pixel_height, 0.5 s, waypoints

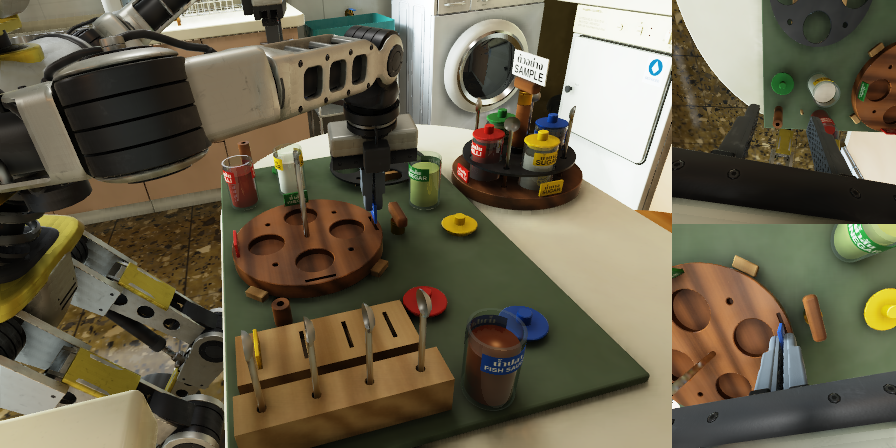R 28 319 562, -1 99 14, 100 0 9, 3. L -117 166 824, 0 100 0, 5 0 -100, 52. Base. Camera 400, -4 53 84, 100 8 0

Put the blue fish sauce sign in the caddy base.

R372202072500484500497 L277059234500500500500 B500500500
